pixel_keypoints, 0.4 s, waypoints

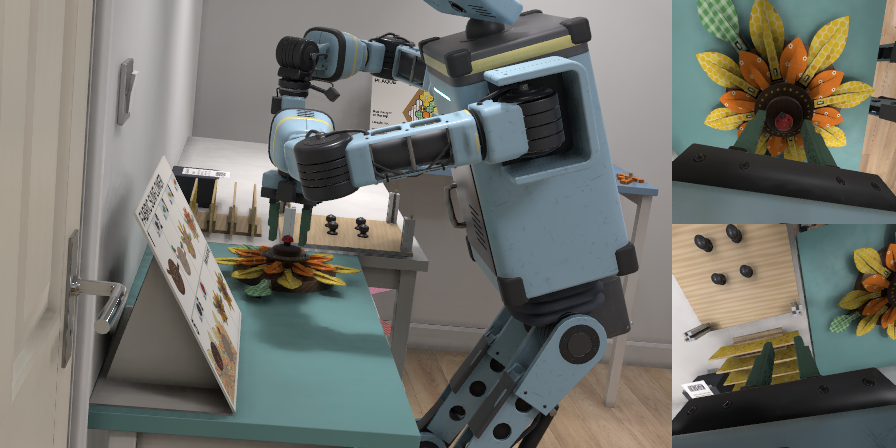R -104 -159 2351, -11 97 22, 7 23 -97, 28. L -93 24 2093, -11 97 23, 95 17 -27, 50. Base. Camera 587, 11 -97 -22

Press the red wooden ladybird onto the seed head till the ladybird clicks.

R457307500 L465371479475469479440460479 B500500500
